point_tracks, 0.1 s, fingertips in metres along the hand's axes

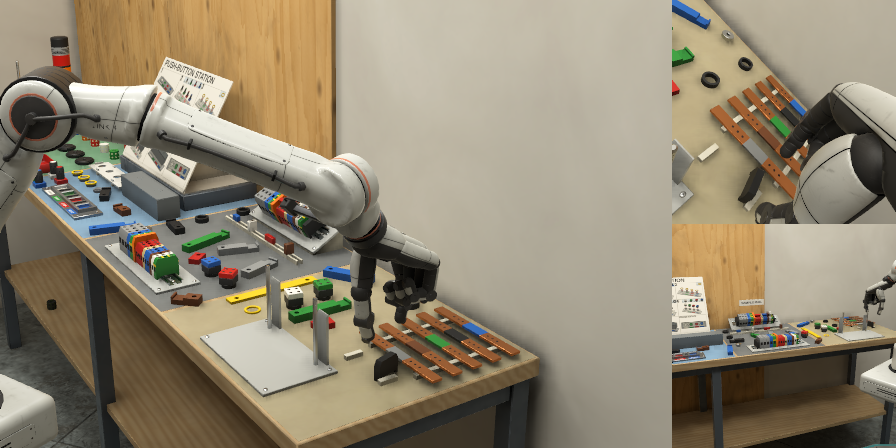R 78 154 1458, 0 94 35, 66 -26 71, 39, tips 21 25 177, 21 108 178, 9 62 105, -14 57 94, -30 56 84. Base. Camera 1532, 0 -94 -34
0: (385.7, 249.8, 1.416)
1: (372.3, 326.2, 1.437)
2: (395.2, 313.7, 1.479)
3 thumb: (0.021, 0.025, 0.177)
4 index: (0.021, 0.108, 0.178)
5 middle: (0.009, 0.062, 0.105)
6 ring: (-0.014, 0.057, 0.094)
7 little: (-0.030, 0.056, 0.084)
base: (0.000, 0.000, 0.000)

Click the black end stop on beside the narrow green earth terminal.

0: (384.4, 258.7, 1.422)
1: (371.7, 334.8, 1.443)
2: (394.6, 322.0, 1.484)
3 thumb: (0.021, 0.024, 0.177)
5 middle: (0.009, 0.062, 0.104)
6 ring: (-0.014, 0.057, 0.093)
